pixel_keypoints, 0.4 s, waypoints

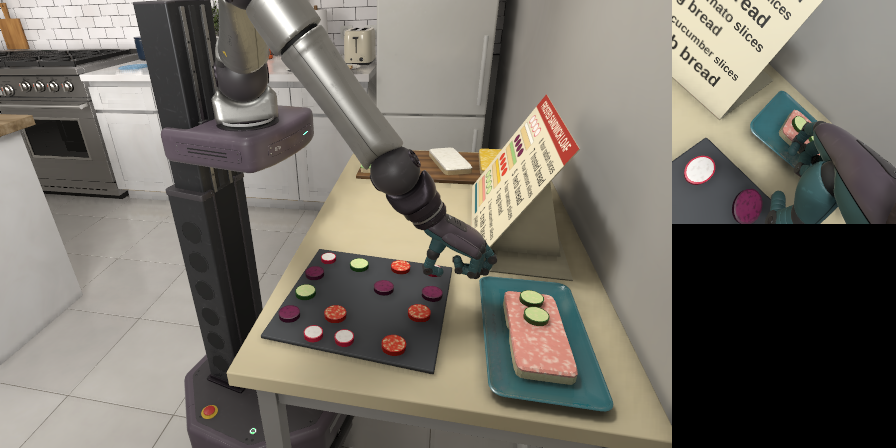R 214 95 786, 4 88 47, 99 3 -13, 30, tips 16 16 107, 16 78 108, 6 44 74, -10 40 66, -22 39 59. Base. Camera 522, -4 -88 -47

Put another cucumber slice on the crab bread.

R541462613528546601553543610t500500500i500500500m500500500r500500499l500500500 B500500500
